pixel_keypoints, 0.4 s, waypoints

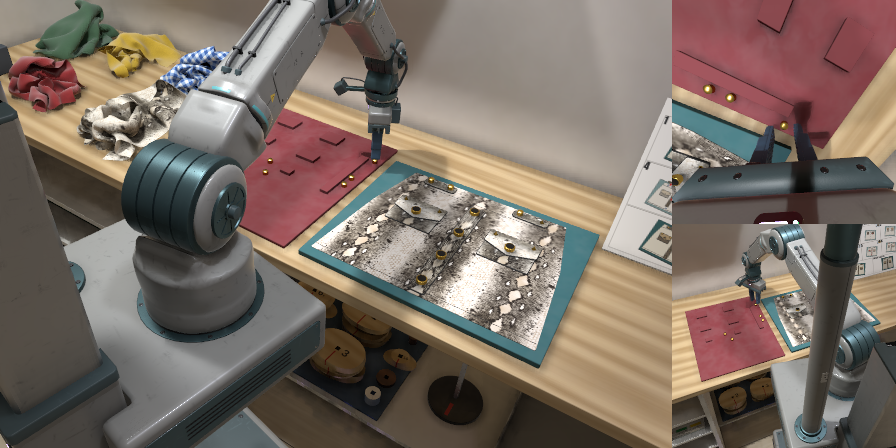R 90 -168 1289, -4 78 63, 5 -62 78, 27. Base. Camera 712, 4 -78 -62

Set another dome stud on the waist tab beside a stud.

R542328510538407510538391509 B500500500
